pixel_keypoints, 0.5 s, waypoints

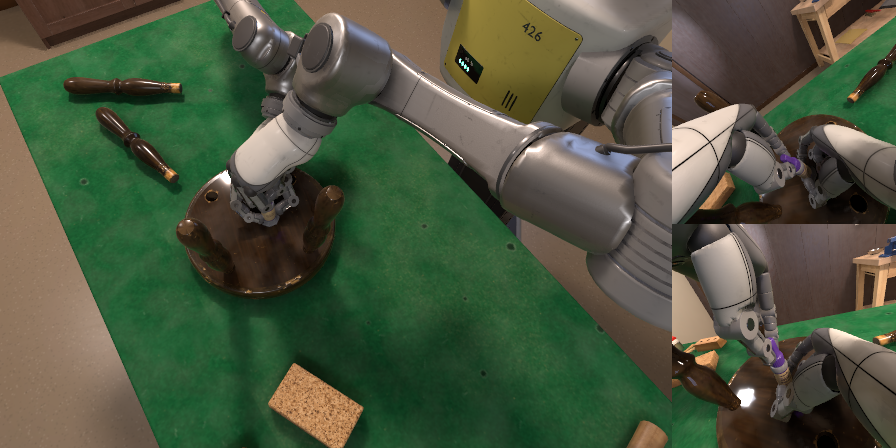R -97 -13 681, 28 93 25, -91 34 -23, 5, tips 18 39 120, 19 72 124, 7 48 68, -11 46 60. L -99 -40 623, -4 47 88, 83 -48 29, 0, tips 17 -41 133, 17 -63 135, 7 -49 67, -11 -46 60. Camera 640, 4 -47 -88

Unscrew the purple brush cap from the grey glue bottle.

R413382512445489511433495513t503527487i506463479m500500500r500500501 L419373488436448492421460489t506459475i509543473m500500500r500500500
